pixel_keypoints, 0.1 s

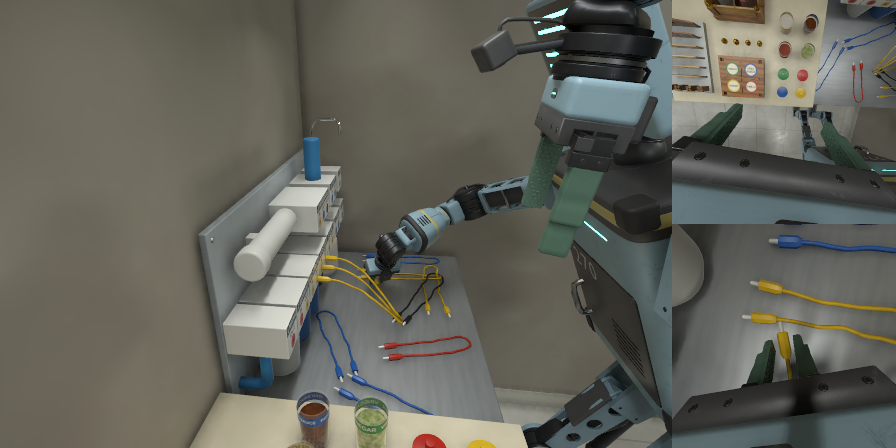R 139 193 1294, -12 58 80, 96 -13 24, 26. L 197 -9 355, -10 90 42, 32 -37 87, 110. Base. Camera 693, -3 -92 -38

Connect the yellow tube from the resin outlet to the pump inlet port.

R547558502533584502545581502 L753284499 B500500500
